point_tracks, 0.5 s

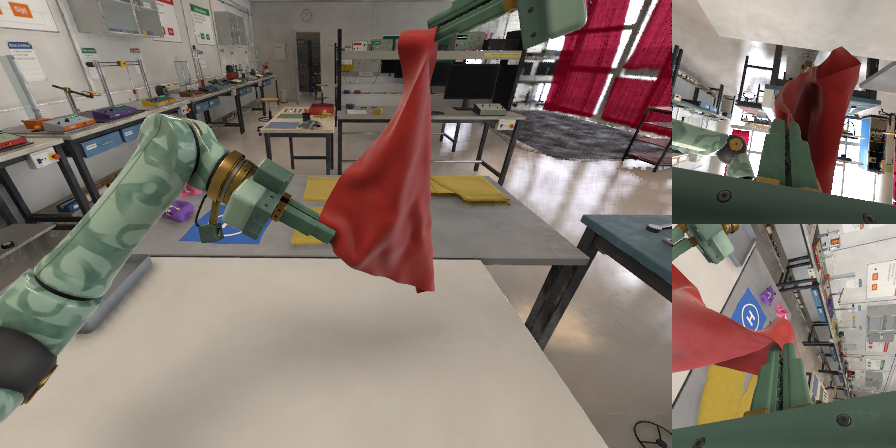R 119 -223 328, -77 8 63, -34 -89 -31, 2. L -15 10 397, 85 48 19, 12 -54 83, 2. Base. Head 0 30. Camera 551, 0 -87 -50
0: (578.6, -44.4, 0.253)
1: (442.6, 36.0, 0.332)
2: (438.2, 14.8, 0.325)
10: (243.6, 185.6, 0.374)
11: (325.1, 225.8, 0.406)
12: (322.7, 234.7, 0.388)
base: (0.000, 0.000, 0.000)
head: (-0.002, 0.523)

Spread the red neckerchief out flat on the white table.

0: (555.0, -20.2, 0.255)
1: (435.5, 60.4, 0.350)
2: (430.7, 41.8, 0.345)
10: (216.5, 164.5, 0.353)
11: (294.7, 214.8, 0.412)
12: (292.7, 224.2, 0.395)
